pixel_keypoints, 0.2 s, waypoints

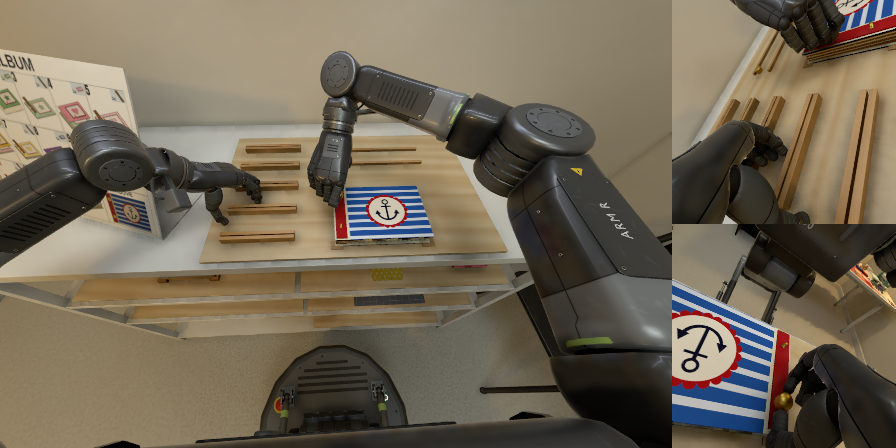R 3 -58 499, -1 57 82, -26 79 -55, 9, tips 17 28 107, 18 63 108, 6 43 74, -10 40 66, -22 39 59. L -210 -33 493, -1 57 82, -67 61 -42, 68, tips 15 -6 124, 21 -88 125, 5 -89 125, -13 -89 122, -27 -92 108. Base. Head -3 47. Camera 1271, 1 -57 -82

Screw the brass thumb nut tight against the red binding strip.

R501392503506452503496466504t500497500i501495500m500501499r500500500l500500500 L382417510386498504421461510t501500500i500500500m500500500r500501500l500500500 B500500500
